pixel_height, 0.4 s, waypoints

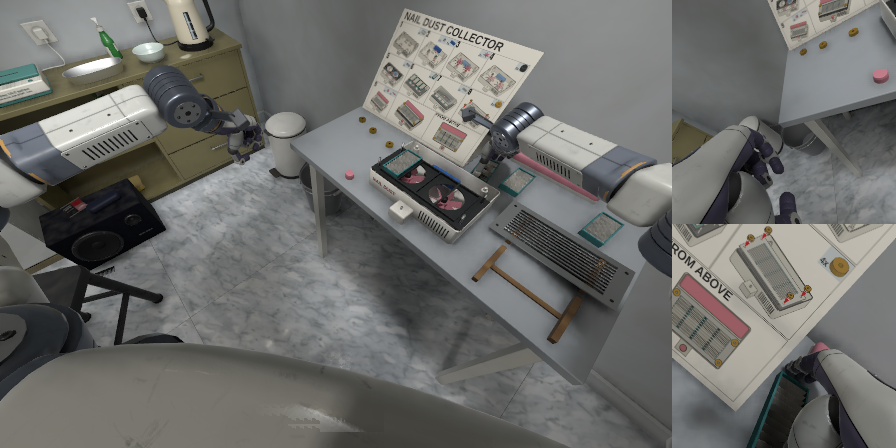R 417 502 563, -2 100 5, 65 -3 76, 96, tips 15 -16 121, 21 108 123, 3 110 123, -13 111 120, -28 108 100. L -207 418 503, 0 100 0, -37 0 -93, 11, tips 17 -29 106, 18 -66 108, 7 -43 74, -10 -40 66, -21 -40 59. Base. Head 14 54. Camera 521, 0 81 58, 100 0 0

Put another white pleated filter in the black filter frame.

R481166018500500500500t500506503i500490502m501491502r500491502l500493505 L250155104500500500501t500501500i500500500m500500500r500500500l500500499 B500500500 E500500
